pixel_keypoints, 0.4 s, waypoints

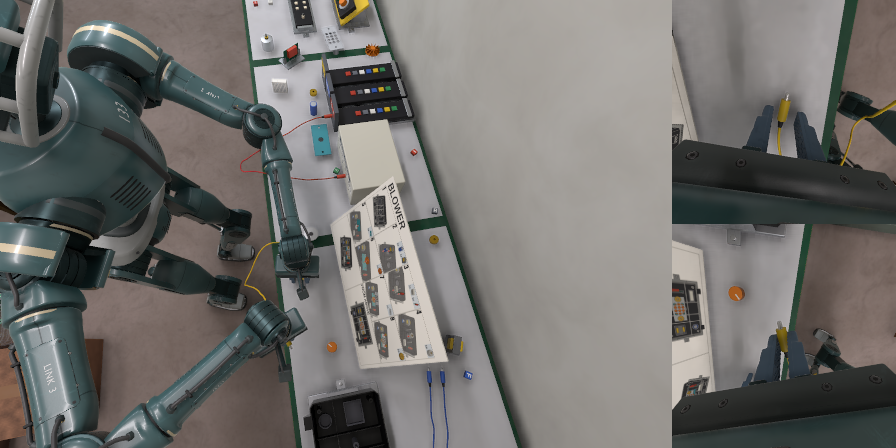R -117 269 758, 3 46 89, -85 47 -21, 11. L -102 157 923, -3 48 88, -100 -1 -3, 28. Base. Camera 948, 3 -35 -94

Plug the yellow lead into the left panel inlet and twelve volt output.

R440657500453666499446673501 L461560515455582514472582513
